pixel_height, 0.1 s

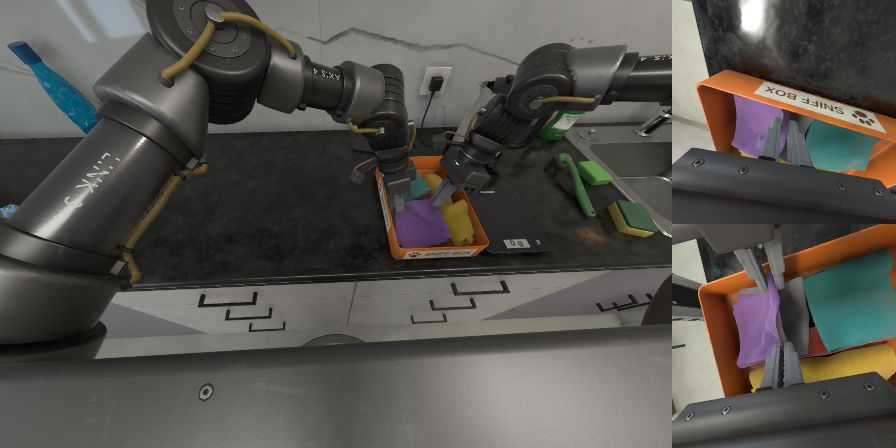R 258 441 369, -28 95 -16, -7 14 99, 4. L 162 451 364, 30 94 -13, -3 15 99, 10. Base. Head -3 56. Camera 521, 0 83 56, 100 0 0

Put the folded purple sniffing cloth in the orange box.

R434198075502500500496 L397204060502500500495 B500500500
